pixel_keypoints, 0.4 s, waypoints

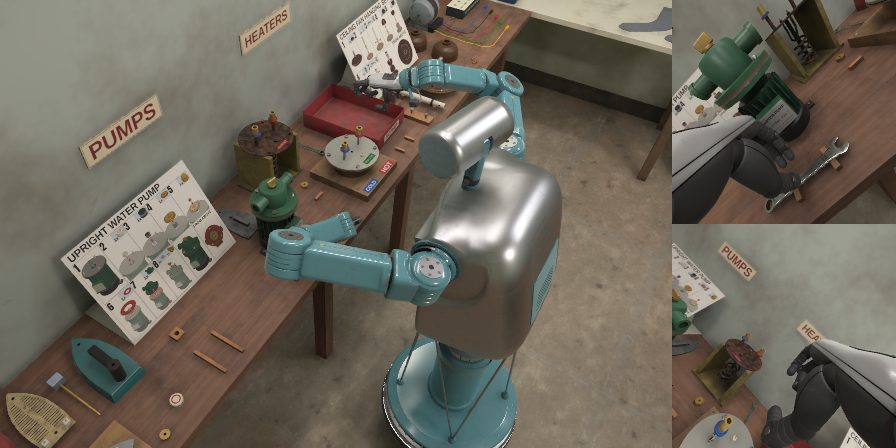R 93 -363 1698, -40 50 77, -85 -52 -10, 32, tips 16 14 109, 16 80 109, 6 43 75. L -76 81 1666, -5 65 76, 84 43 -32, 17, tips 15 -30 124, 23 -63 126, 6 -62 125. Base. Camera 1347, 0 -67 -74

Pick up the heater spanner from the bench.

R548277500538327501522311500t500500500i499500500m501500499 L476510521482553520469543521t500500500i500500500m500501500 B500500500
